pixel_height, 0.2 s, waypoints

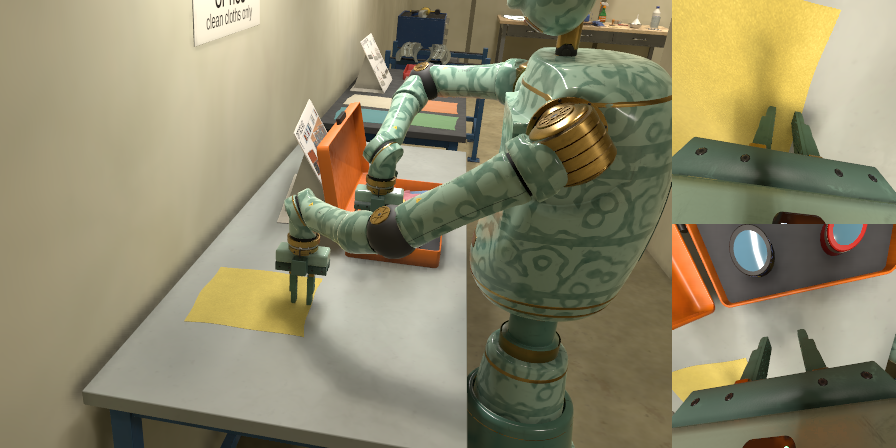R 128 632 1379, 0 100 0, 99 0 -16, 38. L -39 713 1212, 0 100 0, 99 0 -17, 24. Base. Camera 726, 2 40 92, 100 -5 0

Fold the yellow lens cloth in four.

R375235094 L310299010500500499501 B500500500
